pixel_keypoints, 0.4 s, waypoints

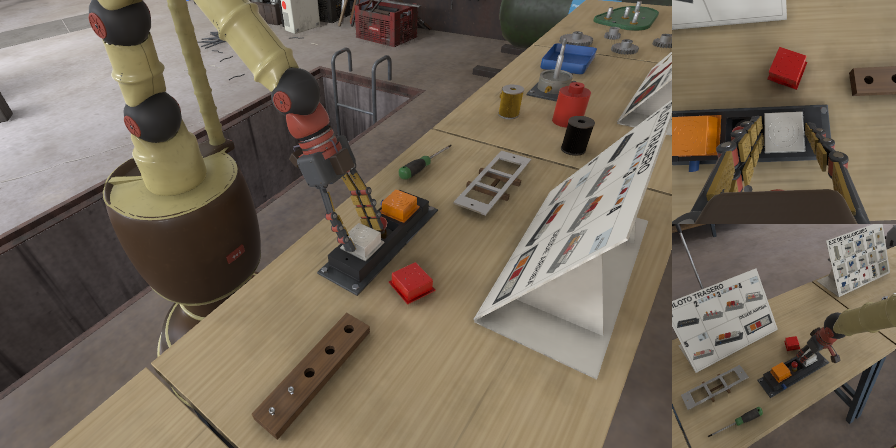R 44 14 834, 40 84 37, -63 54 -55, 61. Base. Camera 628, -8 -76 -65

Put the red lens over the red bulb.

R503408464544475467511516458 B500500500
